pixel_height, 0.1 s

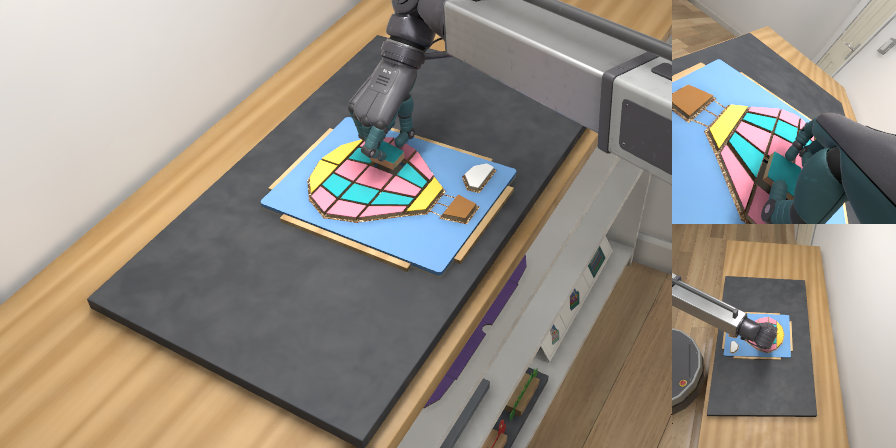R 16 775 985, 2 100 -5, -66 -2 -75, 9, tips 17 26 105, 18 68 105, 7 32 69, -7 29 64, -17 31 57. Base. Camera 830, -6 68 73, 100 8 0

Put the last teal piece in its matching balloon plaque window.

R390154054499499499491t500504498i501494498m500500501r500500499l501500502 B500500500
